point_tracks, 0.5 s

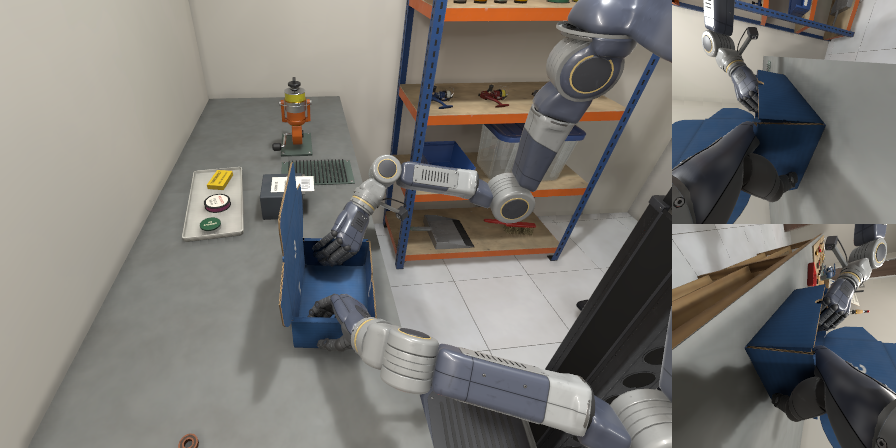R -22 78 863, -69 56 46, -1 63 -78, 4, tips 17 35 125, 20 54 124, 4 54 125, -13 53 122, -27 53 110. L -22 203 692, -68 47 56, -10 70 -71, 8, tips 17 -31 124, 21 -54 125, 4 -54 125, -13 -53 122, -28 -53 109. Base. Camera 616, 1 -79 -61
0: (363.0, 227.9, 0.807)
1: (325.5, 253.2, 0.872)
2: (325.2, 260.6, 0.854)
3: (0.017, 0.035, 0.125)
4: (0.020, 0.054, 0.124)
5: (0.004, 0.054, 0.125)
6: (-0.013, 0.053, 0.122)
7: (-0.027, 0.053, 0.110)
10: (370.6, 310.9, 0.625)
11: (321.9, 340.1, 0.682)
12: (323.9, 326.2, 0.702)
13: (0.017, -0.031, 0.124)
14: (0.021, -0.054, 0.125)
15: (0.004, -0.054, 0.125)
16: (-0.013, -0.053, 0.122)
17: (-0.028, -0.053, 0.109)
base: (0.000, 0.000, 0.000)

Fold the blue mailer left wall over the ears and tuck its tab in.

0: (363.5, 230.5, 0.813)
1: (326.9, 256.9, 0.876)
2: (326.7, 262.9, 0.861)
3: (0.025, 0.060, 0.115)
4: (0.020, 0.045, 0.121)
5: (0.004, 0.049, 0.123)
6: (-0.012, 0.048, 0.120)
7: (-0.027, 0.051, 0.109)
10: (370.6, 320.3, 0.636)
11: (319.2, 342.9, 0.694)
12: (320.9, 333.1, 0.708)
13: (0.015, -0.041, 0.122)
14: (0.021, -0.052, 0.124)
16: (-0.013, -0.051, 0.121)
17: (-0.028, -0.051, 0.108)
